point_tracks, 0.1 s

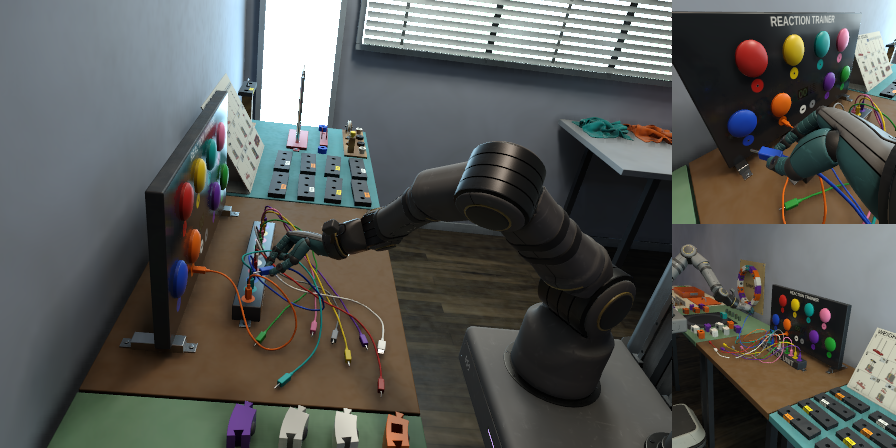R -117 80 960, -73 68 -7, -50 -46 73, 2, tips 13 29 104, 14 49 105, 5 38 53. Base. Camera 734, 12 -87 -48
0: (319.1, 222.3, 0.968)
1: (273.7, 269.8, 0.952)
2: (268.9, 263.6, 0.968)
3: (0.013, 0.029, 0.104)
4: (0.014, 0.049, 0.105)
5: (0.005, 0.038, 0.053)
base: (0.000, 0.000, 0.000)

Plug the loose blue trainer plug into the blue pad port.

0: (291.6, 235.3, 0.976)
1: (241.8, 276.2, 0.976)
2: (240.2, 270.0, 0.993)
3: (0.014, 0.041, 0.100)
4: (0.016, 0.037, 0.100)
5: (0.005, 0.038, 0.054)
